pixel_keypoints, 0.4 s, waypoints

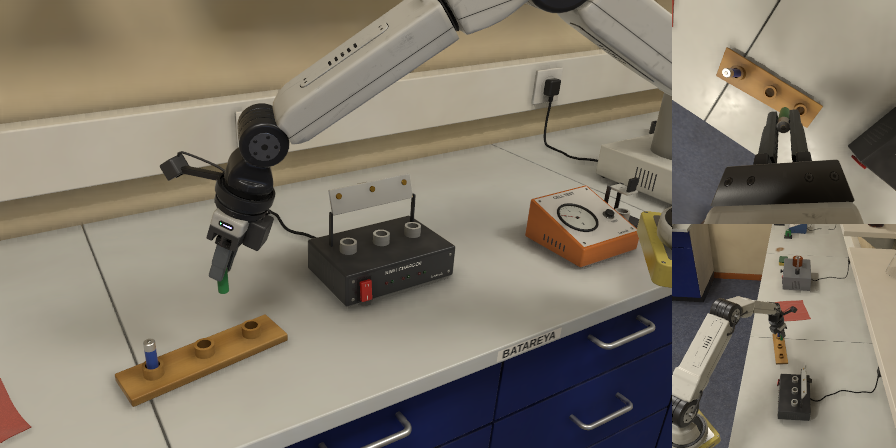R -144 53 785, -33 80 50, 26 -43 86, 13. Camera 1387, 1 -90 -45

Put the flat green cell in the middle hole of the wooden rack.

R388482489360606492366594479
